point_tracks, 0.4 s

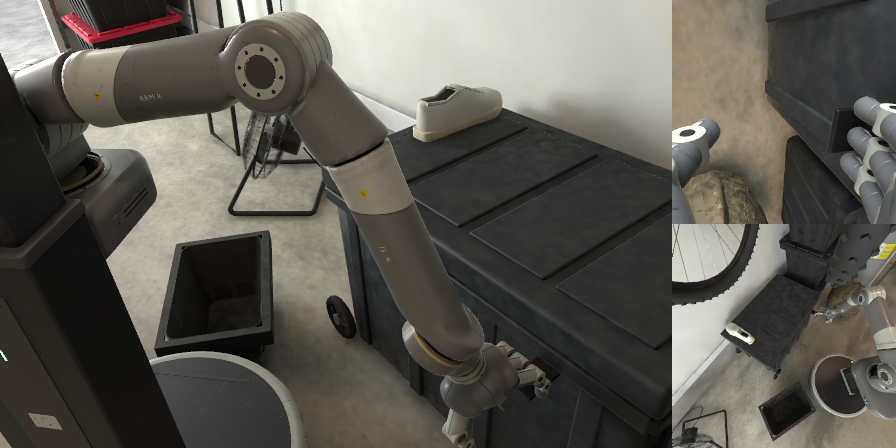R 263 303 923, 45 58 68, 71 -70 12, 121, tips 0 -73 176, 30 71 178, 0 72 178, -30 70 178. Camera 1273, -10 -82 -57
0: (475.3, 379.6, 0.841)
1: (466.4, 439.9, 0.914)
2: (524.4, 376.6, 0.931)
3: (0.000, -0.073, 0.176)
4: (0.030, 0.071, 0.178)
5: (0.000, 0.072, 0.178)
6: (-0.030, 0.070, 0.178)

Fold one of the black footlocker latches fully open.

0: (465.2, 359.2, 0.839)
1: (459.3, 421.3, 0.912)
2: (516.7, 357.8, 0.928)
3: (0.000, -0.072, 0.176)
5: (0.000, 0.071, 0.178)
6: (-0.030, 0.071, 0.178)
